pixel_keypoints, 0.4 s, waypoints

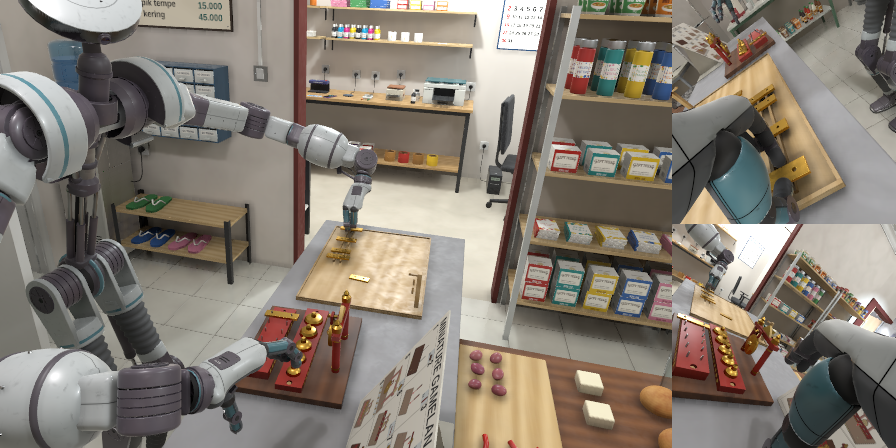R -130 293 866, 30 66 69, 60 -69 41, 119, tips 21 -14 152, 30 130 154, 6 130 154. L 52 21 1763, -5 93 37, 22 -35 91, 7, tips 24 -37 133, 27 -73 135, 9 -54 87. Base. Camera 1620, 4 -91 -41

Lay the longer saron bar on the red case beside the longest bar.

R396697500t500500500i500500500m500500500 L515450494514497491514499497t501492497i501509497m500499495 B500500500
